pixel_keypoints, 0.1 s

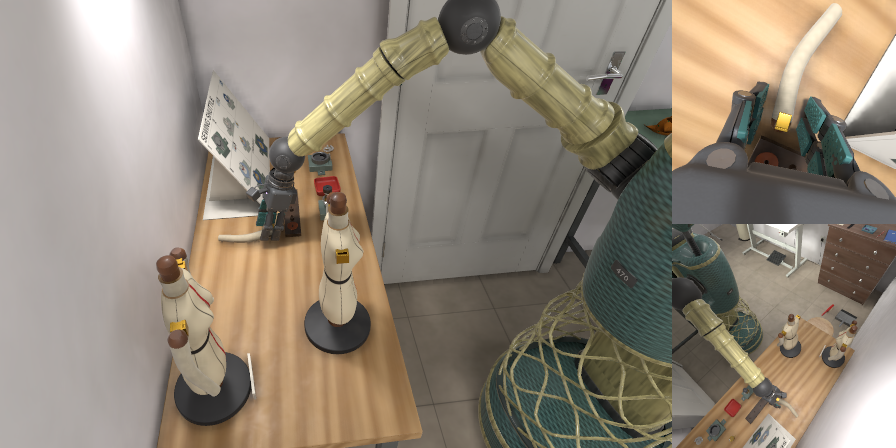R -184 10 1182, -29 76 58, -31 -65 70, 48. Base. Camera 1614, 0 -74 -67

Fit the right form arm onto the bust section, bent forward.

R441452501 B500500500
